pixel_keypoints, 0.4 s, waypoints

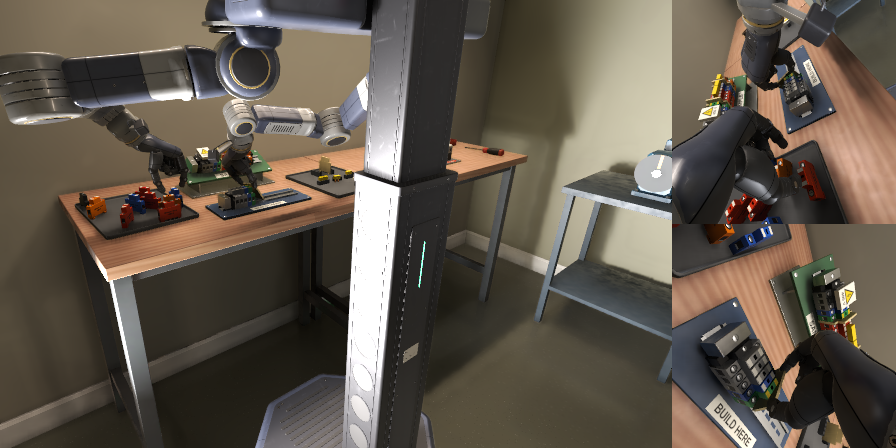R -253 -117 1159, 35 69 63, -78 -16 61, 22, tips 15 21 124, 15 72 125, 7 44 69, -10 40 61, -21 40 55. L -415 -99 1024, 1 91 42, -64 32 -69, 23, tips 15 -21 125, 15 -73 126, 6 -44 74, -9 -40 66, -21 -39 59. Base. Camera 1235, 3 -92 -39

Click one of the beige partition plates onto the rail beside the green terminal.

R389381496414434501408432493t500507499i501493499m500501496r500501496l500500498 L328370501327443498346436503t500499500i500500500m500500500r500500500l500500500 B501500500
